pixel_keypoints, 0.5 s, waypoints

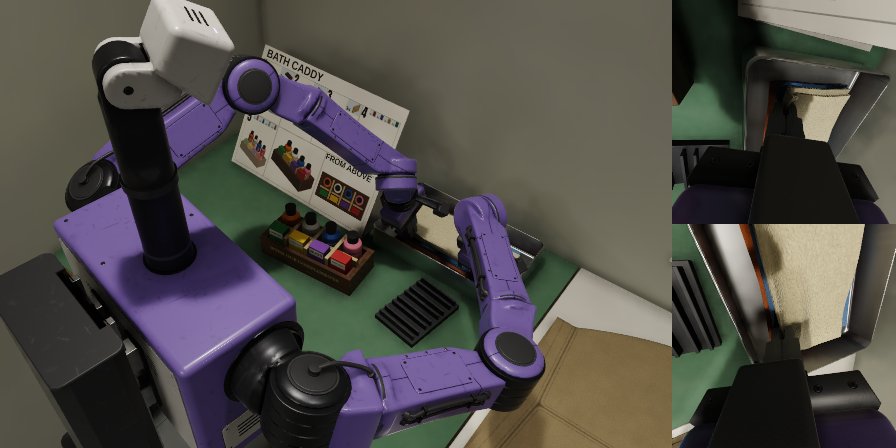R 298 94 1344, 21 50 84, 60 -75 30, 5. L 157 12 1427, 21 50 84, 59 -75 30, 5. Base. Camera 1062, 0 -71 -70

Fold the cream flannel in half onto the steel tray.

R642526503641574503646564502 L563464502572503501568513503
